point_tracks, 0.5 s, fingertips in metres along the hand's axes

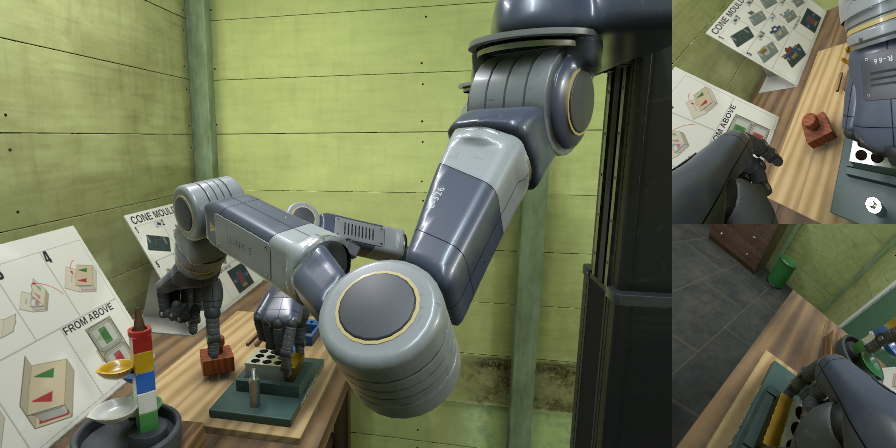R -70 225 796, 4 98 17, -21 17 -96, 33, tips 16 14 124, 15 78 125, 6 45 63, -10 43 56, -22 42 51. L -196 166 712, 0 98 18, 54 15 -83, 56, tips 15 2 124, 15 -95 125, 6 -44 74, -10 -41 66, -21 -39 60. Base. Camera 427, -1 -98 -18
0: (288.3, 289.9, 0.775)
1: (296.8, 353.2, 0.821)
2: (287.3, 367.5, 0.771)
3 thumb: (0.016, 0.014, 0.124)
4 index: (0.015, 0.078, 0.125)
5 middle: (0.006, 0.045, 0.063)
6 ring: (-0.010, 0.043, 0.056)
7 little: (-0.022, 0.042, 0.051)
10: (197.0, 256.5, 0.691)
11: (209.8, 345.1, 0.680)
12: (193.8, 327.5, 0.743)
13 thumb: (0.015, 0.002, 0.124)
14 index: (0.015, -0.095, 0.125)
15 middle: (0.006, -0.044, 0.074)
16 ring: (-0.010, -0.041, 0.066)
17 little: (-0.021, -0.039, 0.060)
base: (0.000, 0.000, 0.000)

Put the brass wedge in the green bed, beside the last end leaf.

0: (288.1, 293.9, 0.777)
1: (295.7, 358.4, 0.817)
2: (288.6, 369.3, 0.779)
3 thumb: (0.016, 0.019, 0.124)
4 index: (0.016, 0.072, 0.124)
5 middle: (0.006, 0.044, 0.064)
6 ring: (-0.010, 0.044, 0.055)
7 little: (-0.021, 0.041, 0.051)
10: (196.3, 256.8, 0.690)
11: (209.2, 345.4, 0.680)
12: (193.2, 327.8, 0.743)
13 thumb: (0.016, 0.002, 0.124)
14 index: (0.015, -0.096, 0.125)
